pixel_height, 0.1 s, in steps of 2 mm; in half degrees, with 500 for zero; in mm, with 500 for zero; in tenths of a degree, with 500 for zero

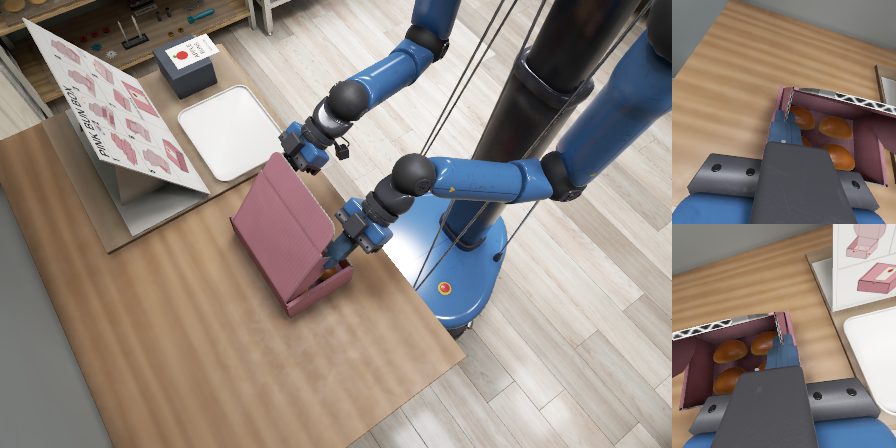R -110 822 511, -67 61 -42, -51 4 86, 2. L 6 822 340, -64 61 -46, -61 -4 79, 2. Base. Camera 1866, 2 89 45, 100 -2 0

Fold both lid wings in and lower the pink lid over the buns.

R277184510488499520498 L333262511486502518498 B500500500
